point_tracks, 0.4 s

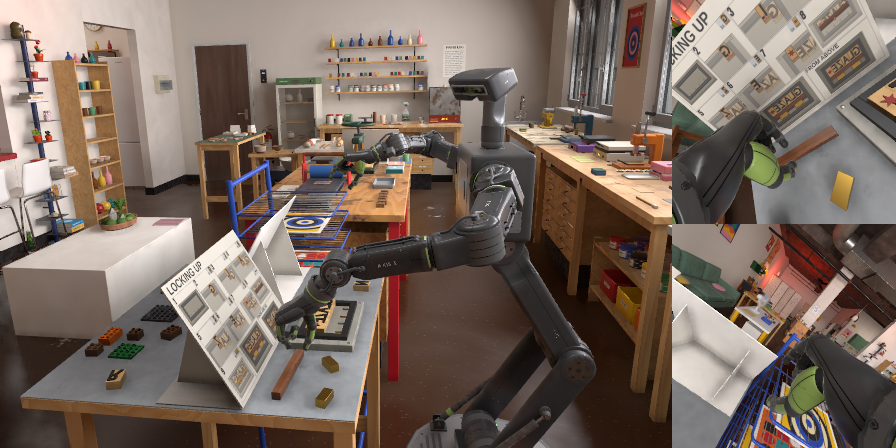R 19 -147 1818, -48 85 21, -88 -47 -11, 37, tips 15 11 124, 15 82 126, 6 44 74, -10 40 66, -22 40 59. L -90 272 1208, 4 96 28, 98 3 -21, 13, tips 16 -27 123, 16 -65 125, 7 -43 73, -10 -40 65, -21 -39 59. Base. Camera 657, -2 -96 -26
0: (358.1, 148.8, 1.793)
1: (348.0, 183.8, 1.821)
2: (333.4, 175.8, 1.815)
3: (0.015, 0.011, 0.124)
4: (0.015, 0.082, 0.126)
5: (0.006, 0.044, 0.074)
6: (-0.010, 0.040, 0.066)
7: (-0.022, 0.040, 0.059)
10: (292.3, 294.7, 1.174)
11: (302.3, 344.2, 1.204)
12: (288.3, 343.1, 1.211)
13: (0.016, -0.027, 0.123)
14: (0.016, -0.065, 0.125)
15: (0.007, -0.043, 0.073)
16: (-0.010, -0.040, 0.065)
17: (-0.021, -0.039, 0.059)
base: (0.000, 0.000, 0.000)

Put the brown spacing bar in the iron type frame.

0: (358.2, 148.8, 1.793)
1: (348.0, 183.8, 1.821)
2: (333.4, 175.8, 1.815)
3: (0.015, 0.012, 0.124)
4: (0.015, 0.083, 0.126)
7: (-0.021, 0.040, 0.059)
10: (291.8, 295.8, 1.170)
11: (303.2, 345.9, 1.198)
12: (286.3, 344.7, 1.206)
13: (0.015, -0.022, 0.124)
14: (0.015, -0.070, 0.125)
15: (0.007, -0.043, 0.075)
16: (-0.010, -0.041, 0.066)
17: (-0.021, -0.040, 0.059)
